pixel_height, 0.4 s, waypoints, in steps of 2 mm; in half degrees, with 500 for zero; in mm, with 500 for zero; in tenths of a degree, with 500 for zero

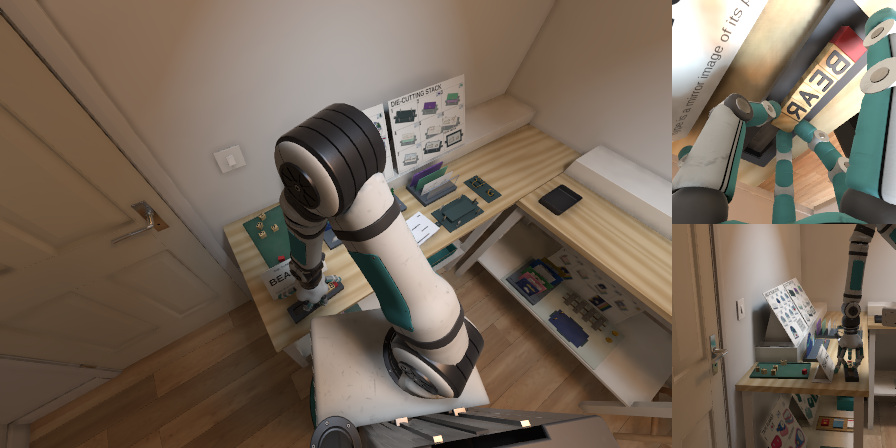R -74 844 279, 0 100 0, 31 0 -95, 21, tips 0 -19 147, 100 -32 139, 11 16 147, -10 14 147, -104 -34 137. Base. Camera 1703, 0 82 57, 100 0 0

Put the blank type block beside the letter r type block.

R313296428500500500485t500503499i500500500m498496498r501499499l498499499 B500500500
